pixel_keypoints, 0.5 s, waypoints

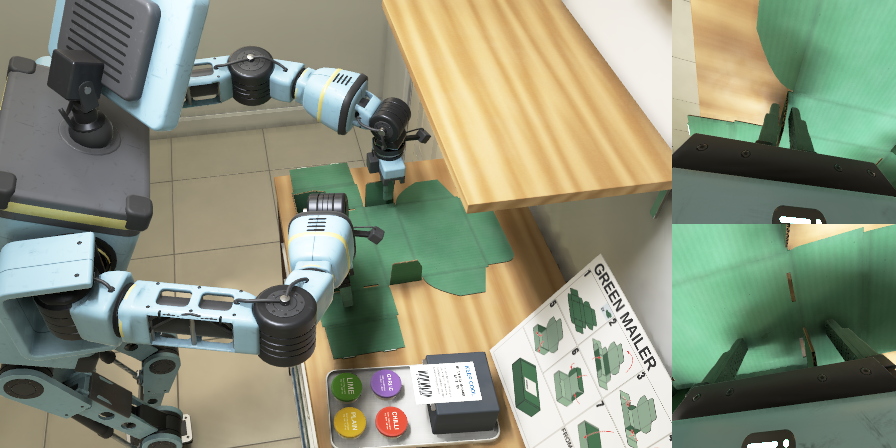R 12 113 1493, 13 65 75, 20 72 -66, 110. L 114 -75 1631, 2 67 74, 20 73 -66, 15. Base. Camera 1188, 1 -68 -73

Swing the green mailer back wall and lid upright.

R498534508498550509512626507 L552391501551455503548445498 B500500500
